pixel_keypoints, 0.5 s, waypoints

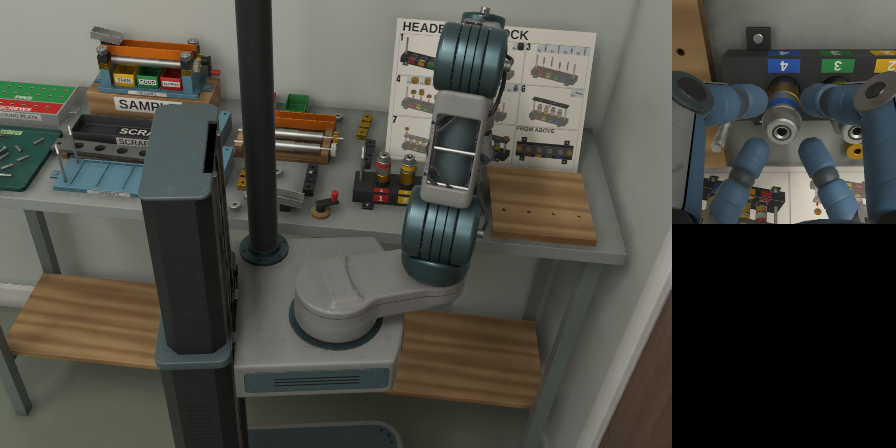R 247 -126 1476, -3 75 66, -63 -53 58, 39, tips 0 -29 157, 29 0 158, 0 29 158, -29 0 157. Base. Camera 963, 3 -76 -65

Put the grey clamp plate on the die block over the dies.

R636285471t500500500i501500500m500501500r500500500 B500500500
